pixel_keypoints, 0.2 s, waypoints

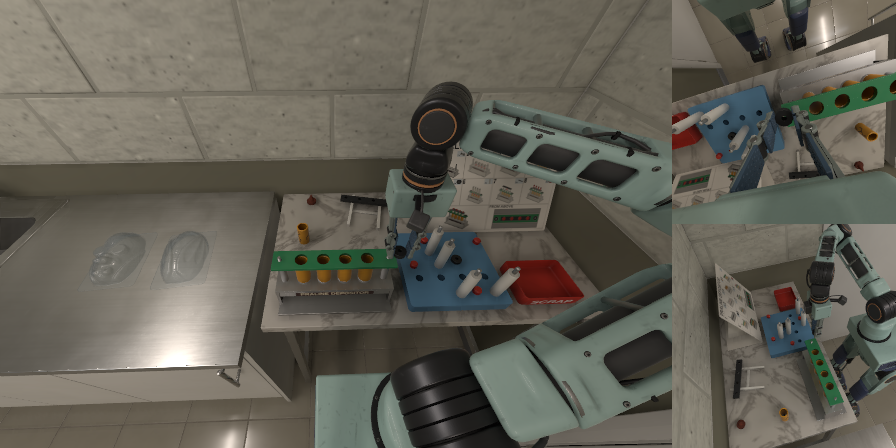R 137 52 522, 1 68 74, -100 1 0, 28. Base. Camera 647, 0 -68 -74

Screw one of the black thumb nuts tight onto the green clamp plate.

R522465488526523501509532480 B500500500
